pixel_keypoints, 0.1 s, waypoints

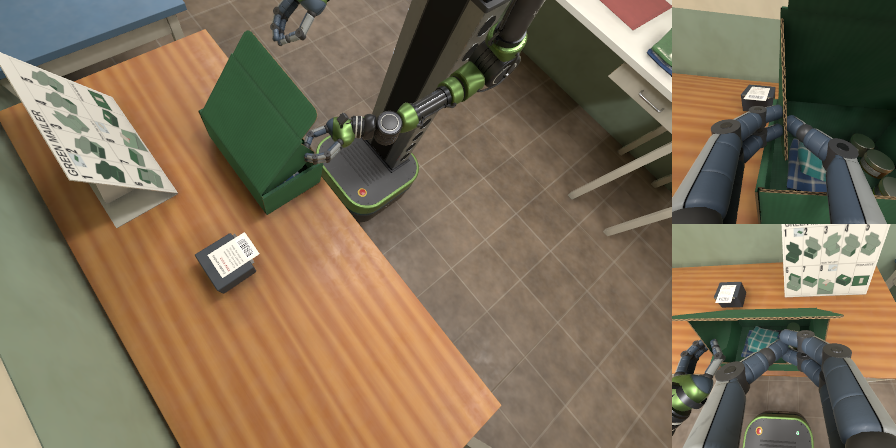R -133 -451 761, -65 67 36, -67 -73 16, 0, tips 0 -4 144, 12 4 146, -12 3 146. L -77 -191 854, -80 58 -15, -60 -78 19, 0, tips 0 8 144, 12 -9 146, -12 -7 145. Base. Camera 934, 12 -32 -94

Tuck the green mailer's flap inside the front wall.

R472160439446239453440231453t500501500i500499500m500498500 L506359499468388501474400499t500492497i500508497m500504498 B500500500
